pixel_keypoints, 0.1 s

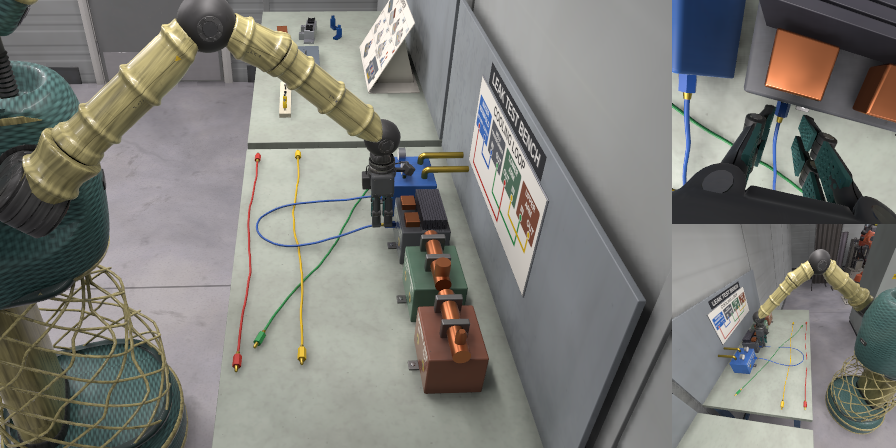R 117 -22 1677, 4 78 62, 2 62 -79, 33. Base. Camera 1938, 1 -79 -61

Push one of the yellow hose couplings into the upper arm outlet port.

R537429479537477482536499478 B500500500
